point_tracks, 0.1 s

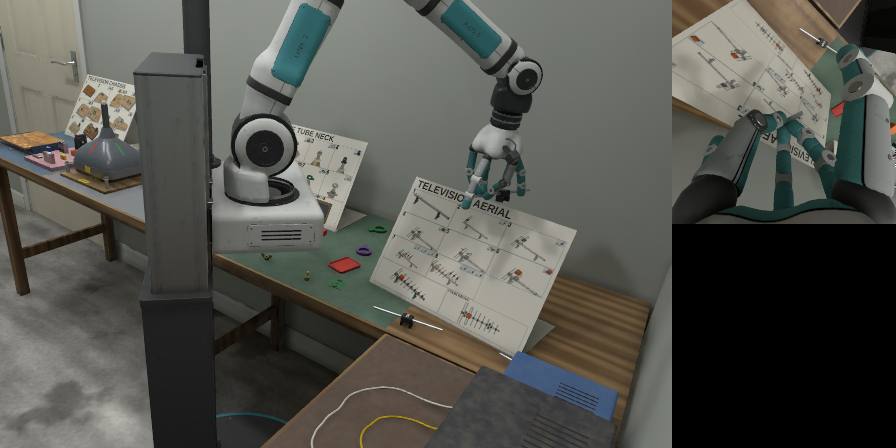R 322 -70 1116, -13 87 47, -56 -46 69, 3, tips 0 -9 147, 89 -29 145, 6 8 147, -6 8 147, -89 -29 145. Base. Camera 676, 7 -91 -40
0: (498.9, 138.1, 1.059)
1: (487.7, 192.9, 1.108)
2: (479.5, 188.4, 1.124)
3: (0.000, -0.009, 0.147)
4: (0.089, -0.029, 0.145)
5: (0.006, 0.008, 0.147)
6: (-0.006, 0.008, 0.147)
7: (-0.089, -0.029, 0.145)
base: (0.000, 0.000, 0.000)

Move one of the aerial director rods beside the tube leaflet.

0: (475.4, 132.2, 1.093)
1: (464.9, 185.3, 1.143)
2: (459.1, 181.6, 1.157)
3: (0.000, -0.001, 0.143)
5: (0.001, 0.001, 0.142)
6: (-0.001, 0.001, 0.143)
